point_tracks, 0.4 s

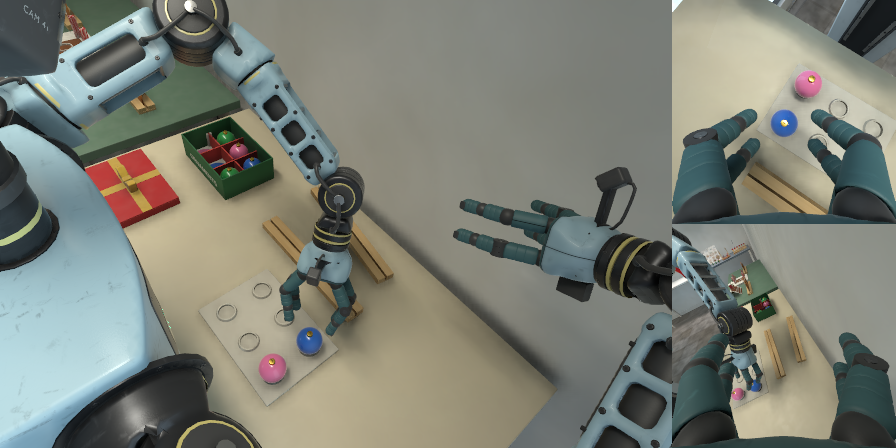R 215 -4 542, -48 -30 82, 87 -2 50, 112, tips 19 -66 131, 19 66 131, -19 66 131, -19 -66 131. L -38 153 715, -21 91 35, -95 -28 15, 55, tips 19 36 131, 19 -36 131, -19 -35 131, -19 36 131. Base. Camera 743, 7 -66 -75
0: (596.8, 253.9, 0.444)
1: (467.1, 220.7, 0.509)
2: (536.2, 219.0, 0.575)
3: (0.019, -0.066, 0.131)
4: (0.019, 0.066, 0.131)
5: (-0.019, 0.066, 0.131)
6: (-0.019, -0.066, 0.131)
10: (327.2, 250.6, 0.673)
11: (291.5, 307.1, 0.721)
12: (333.8, 321.0, 0.710)
13: (0.019, 0.036, 0.131)
14: (0.019, -0.036, 0.131)
15: (-0.019, -0.035, 0.131)
16: (-0.019, 0.036, 0.131)
base: (0.000, 0.000, 0.000)

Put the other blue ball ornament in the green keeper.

0: (597.0, 253.9, 0.443)
1: (467.2, 220.8, 0.509)
2: (536.3, 219.1, 0.575)
10: (325.5, 255.6, 0.678)
11: (290.1, 311.4, 0.726)
12: (332.2, 325.3, 0.714)
13: (0.019, 0.035, 0.131)
14: (0.019, -0.035, 0.131)
15: (-0.019, -0.036, 0.131)
